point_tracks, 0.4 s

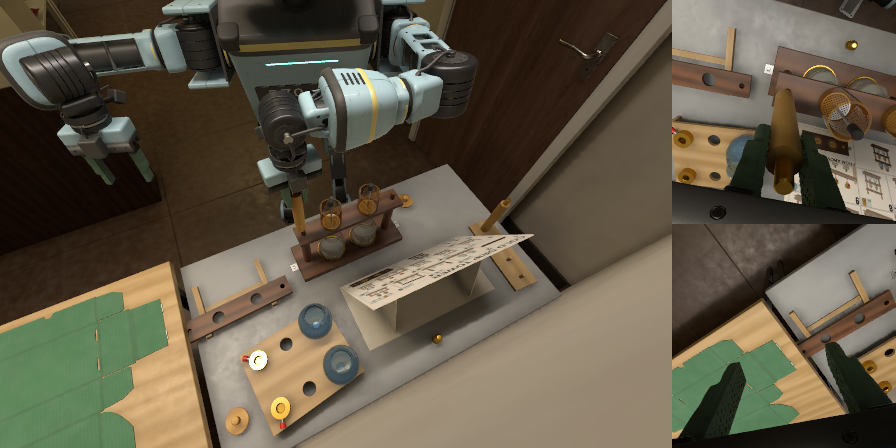R -439 -101 650, 2 66 75, 100 -8 5, 70. L -87 -55 671, -1 53 85, 90 -37 24, 25. Base. Camera 1604, 0 -52 -86
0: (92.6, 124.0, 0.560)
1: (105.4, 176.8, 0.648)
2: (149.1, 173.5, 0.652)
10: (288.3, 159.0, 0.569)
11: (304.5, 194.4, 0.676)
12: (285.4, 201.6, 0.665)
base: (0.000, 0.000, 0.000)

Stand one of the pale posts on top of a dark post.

0: (92.3, 124.2, 0.560)
1: (105.1, 176.9, 0.648)
2: (148.9, 173.7, 0.652)
10: (290.4, 164.0, 0.583)
11: (301.5, 199.6, 0.688)
12: (293.1, 202.8, 0.683)
